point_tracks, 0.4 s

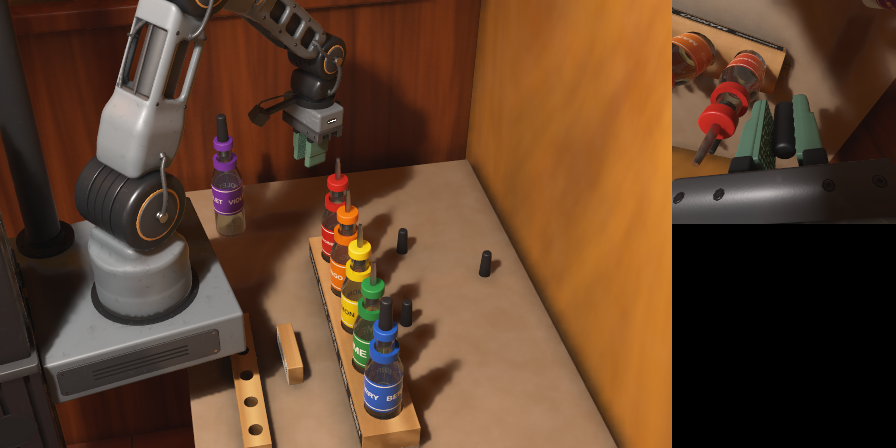R -44 -119 1659, -8 81 58, -64 -48 60, 19. Base. Camera 1178, 0 -78 -63
0: (313.4, 89.5, 1.590)
1: (316.1, 157.8, 1.647)
2: (301.8, 147.7, 1.670)
base: (0.000, 0.000, 0.000)

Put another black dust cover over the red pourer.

0: (334.5, 64.0, 1.514)
1: (334.0, 136.2, 1.573)
2: (322.7, 126.0, 1.596)
